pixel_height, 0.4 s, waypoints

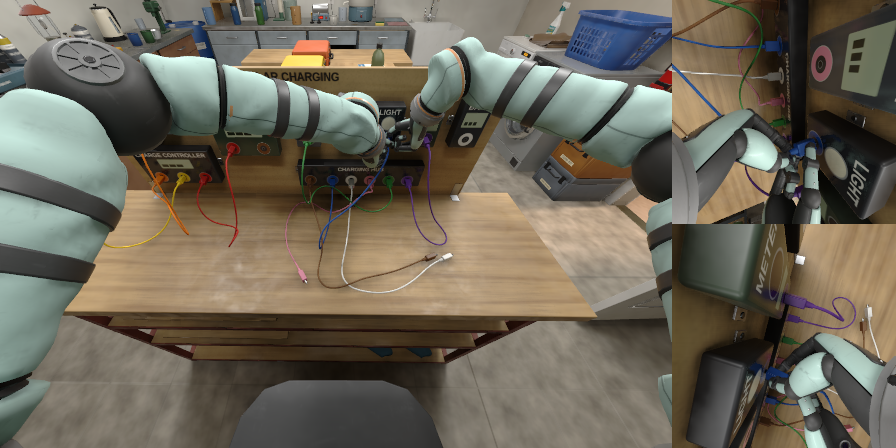R 126 282 508, -68 48 55, 49 86 -14, 0, tips 14 30 104, 13 48 105, 6 38 52. L 126 287 489, 70 13 70, 18 -98 0, 0, tips 10 -34 104, 15 -38 104, 5 -37 57. Base. Head 0 42. Camera 507, 0 76 65, 100 0 0

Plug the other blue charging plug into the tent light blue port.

R387139224500500500499t503523489i505476487m500500501 L386142220500499500500t504482493i502514493m500500496
